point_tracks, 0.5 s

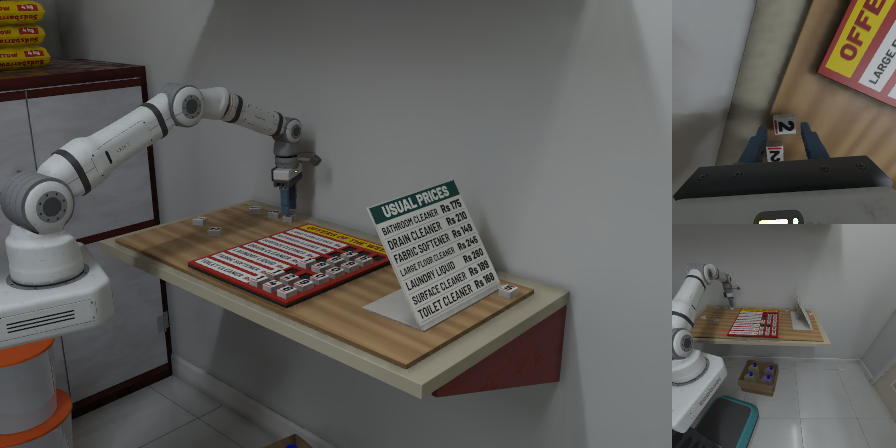R -134 -48 2039, 1 95 32, -29 31 -91, 47. Base. Camera 1501, -1 -95 -31
0: (286.8, 165.5, 2.001)
1: (292.2, 203.1, 2.069)
2: (284.1, 209.7, 2.008)
base: (0.000, 0.000, 0.000)

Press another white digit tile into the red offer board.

0: (286.9, 170.8, 2.004)
1: (292.4, 208.2, 2.072)
2: (284.1, 215.0, 2.012)
